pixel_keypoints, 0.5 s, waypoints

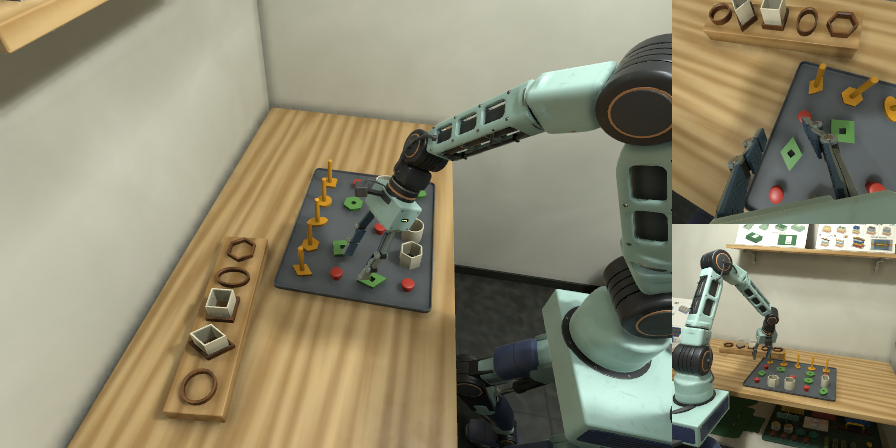R 49 78 879, -42 76 50, -41 -65 64, 64. Base. Camera 1606, 1 -70 -71

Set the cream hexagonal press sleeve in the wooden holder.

R606461580587538578569502575 B500500500
